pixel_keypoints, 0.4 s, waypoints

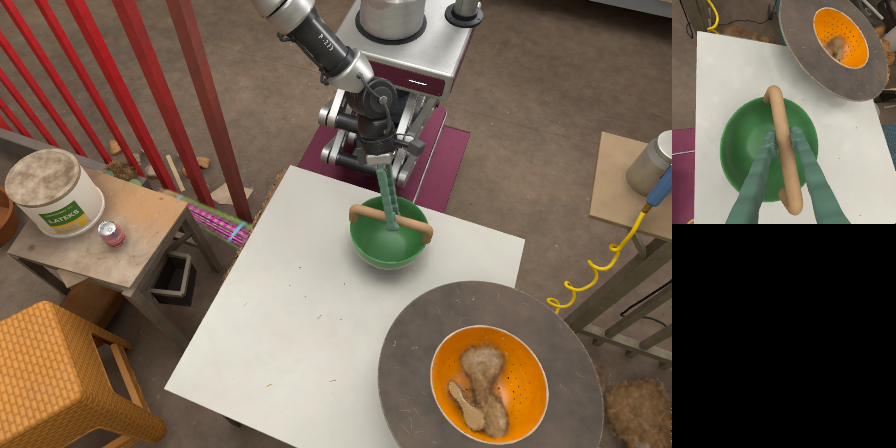R 119 -9 1003, 21 86 47, -29 51 -81, 16. Camera 1519, 0 -52 -85

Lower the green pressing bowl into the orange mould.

R547410491559487485556494498
